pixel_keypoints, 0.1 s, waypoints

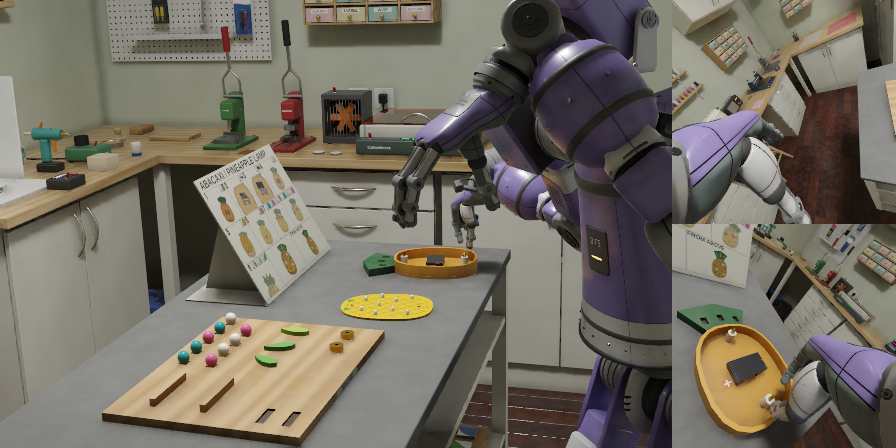R 292 37 2275, 5 96 28, -35 -25 90, 15, tips 15 26 124, 15 69 126, 7 43 74, -10 40 66. L 129 -19 1160, 4 97 26, 93 -13 35, 96, tips 15 12 123, 21 -106 124, 4 -106 125, -13 -107 122. Base. Camera 1569, -4 -96 -26

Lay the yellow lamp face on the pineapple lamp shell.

R626447500635530491619516509t500467500i500535499m500500500r500501500 L608320500 B500500500
